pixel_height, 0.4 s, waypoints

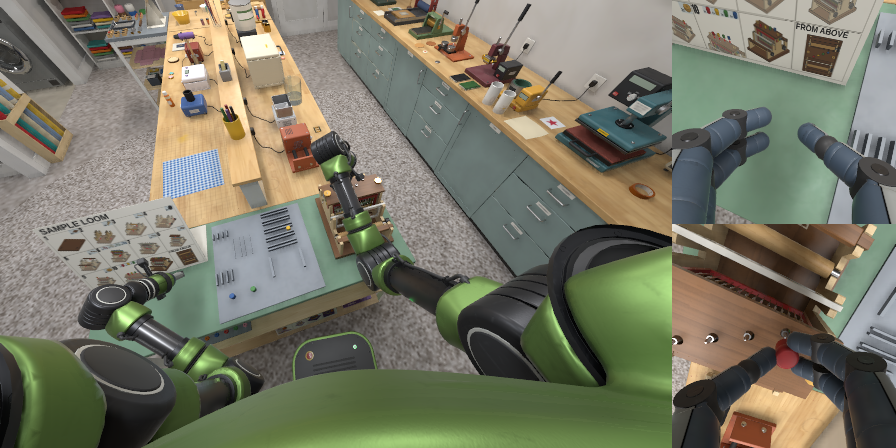R 28 639 547, 1 100 0, -67 1 -75, 8, tips 0 -13 144, 12 11 146, -12 12 146. L -557 724 225, -44 82 37, 82 20 54, 22, tips 0 20 146, 12 -18 146, -12 -19 146. Base. Camera 899, 0 85 52, 100 0 0

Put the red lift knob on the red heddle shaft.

R343190245496500501492t500518492i500485493m500484493 L165279175500500500501t500500500i500499501m500500500 B500500500
